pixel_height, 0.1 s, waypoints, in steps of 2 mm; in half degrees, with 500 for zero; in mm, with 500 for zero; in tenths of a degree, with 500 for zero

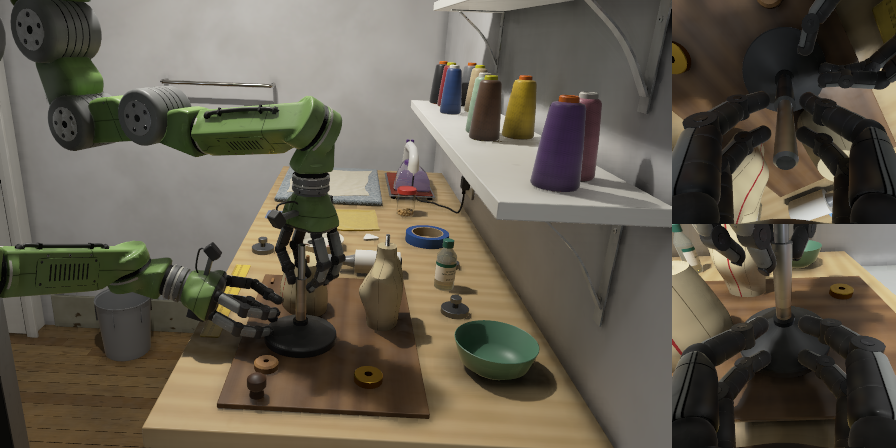R -95 454 827, 95 29 -5, -5 0 -100, 25, tips 18 -21 146, 18 21 147, -18 21 147, -18 -21 147. L -32 388 838, 0 100 0, -77 0 64, 26, tips 19 21 147, 18 -21 147, -18 -20 146, -18 20 146. Base. Camera 1410, 1 33 94, 100 -4 0

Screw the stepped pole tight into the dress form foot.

R270314477500500500499t500500500i500499499m500500500r500500500 L303275511500439500501t500500500i500500500m500500500r500500500 B500501500
